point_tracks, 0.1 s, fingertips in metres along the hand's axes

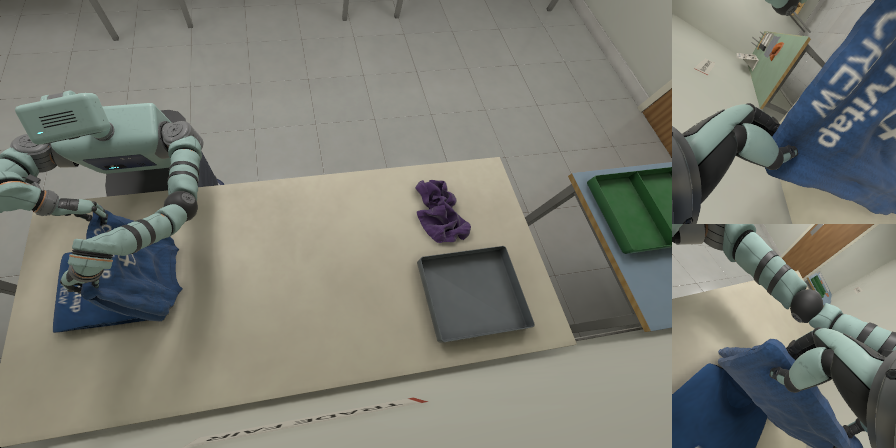R -671 -9 941, -4 52 85, 98 -15 14, 2, tips 16 34 102, 19 50 105, 5 49 105. L -634 161 870, -5 52 85, 98 -15 14, 5, tips 13 -32 103, 17 -49 105, 4 -50 105. Base. Camera 1202, 6 -40 -92
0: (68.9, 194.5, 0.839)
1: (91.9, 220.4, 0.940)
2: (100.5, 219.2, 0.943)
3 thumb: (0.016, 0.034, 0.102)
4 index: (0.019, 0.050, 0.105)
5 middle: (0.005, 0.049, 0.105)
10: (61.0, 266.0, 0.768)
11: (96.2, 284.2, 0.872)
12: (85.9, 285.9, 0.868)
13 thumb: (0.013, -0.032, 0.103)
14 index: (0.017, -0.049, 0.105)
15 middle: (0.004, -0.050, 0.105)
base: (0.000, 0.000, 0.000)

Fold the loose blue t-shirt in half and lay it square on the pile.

0: (67.9, 195.3, 0.841)
1: (91.4, 221.0, 0.942)
2: (99.1, 219.9, 0.945)
3 thumb: (0.017, 0.062, 0.087)
4 index: (0.016, 0.026, 0.093)
5 middle: (0.004, 0.037, 0.099)
10: (59.8, 266.8, 0.770)
11: (94.1, 285.1, 0.873)
12: (85.8, 286.5, 0.871)
13 thumb: (0.018, -0.062, 0.087)
14 index: (0.017, -0.028, 0.094)
15 middle: (0.004, -0.039, 0.100)
